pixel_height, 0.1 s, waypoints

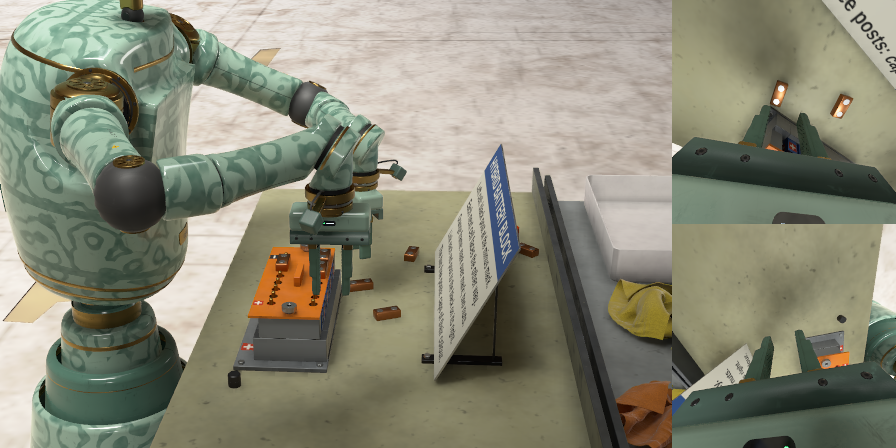R -19 657 1374, -1 100 0, -100 -1 7, 31. L 31 784 1800, -1 100 -1, 34 0 -94, 38. Base. Camera 875, -1 38 93, 100 2 0

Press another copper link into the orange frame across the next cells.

R330284218500500500500 L363260057500515500500 B500500500
